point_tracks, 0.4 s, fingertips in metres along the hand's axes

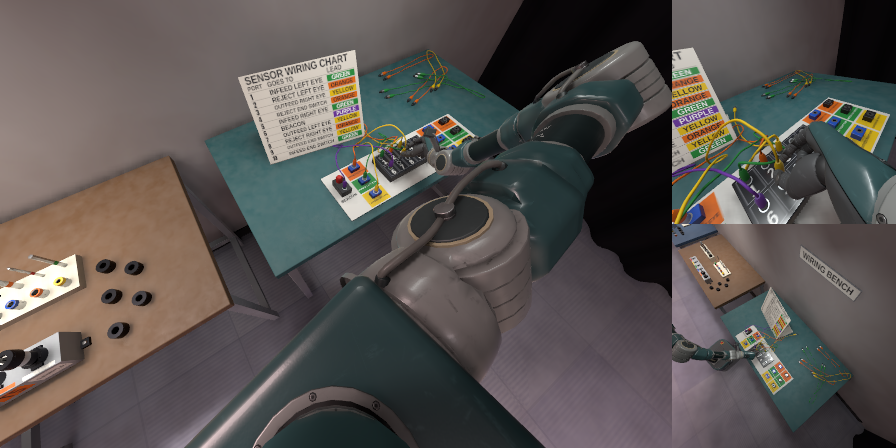R 250 -263 816, -59 0 81, 49 -80 35, 2, tips 15 35 124, 16 59 125, 7 45 63, -10 43 56, -22 42 51. Base. Head -44 64. Camera 720, 0 -44 -90
0: (435.9, 140.2, 0.719)
1: (403.2, 152.2, 0.812)
2: (405.6, 147.9, 0.820)
3 thumb: (0.015, 0.035, 0.124)
4 index: (0.016, 0.059, 0.125)
5 middle: (0.007, 0.045, 0.063)
6 ring: (-0.010, 0.043, 0.056)
7 little: (-0.022, 0.042, 0.051)
base: (0.000, 0.000, 0.000)
head: (-0.770, 1.115)

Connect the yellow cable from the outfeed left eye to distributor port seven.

0: (433.4, 143.7, 0.732)
1: (401.6, 154.9, 0.826)
2: (403.7, 151.2, 0.833)
3 thumb: (0.016, 0.045, 0.120)
4 index: (0.017, 0.049, 0.121)
5 middle: (0.007, 0.046, 0.063)
6 ring: (-0.011, 0.043, 0.055)
7 little: (-0.021, 0.042, 0.051)
head: (-0.769, 1.114)
